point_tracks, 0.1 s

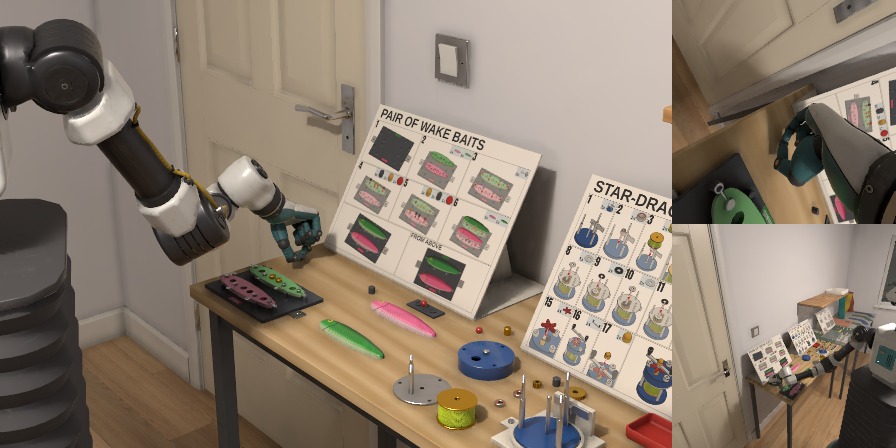R -62 69 2027, 34 92 20, 45 -34 82, 1, tips 18 35 106, 19 56 108, 7 45 63, -10 42 56, -22 41 51. Base. Camera 837, -2 -93 -38
0: (280.9, 201.3, 2.003)
1: (300.1, 261.5, 2.018)
2: (305.4, 257.3, 2.036)
3: (0.018, 0.035, 0.106)
4: (0.019, 0.056, 0.108)
5: (0.007, 0.045, 0.063)
6: (-0.010, 0.042, 0.056)
7: (-0.022, 0.041, 0.051)
base: (0.000, 0.000, 0.000)

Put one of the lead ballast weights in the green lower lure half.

0: (272.8, 205.1, 2.014)
1: (300.5, 262.2, 2.018)
2: (305.5, 258.3, 2.034)
3: (0.018, 0.039, 0.104)
4: (0.020, 0.051, 0.105)
5: (0.006, 0.045, 0.063)
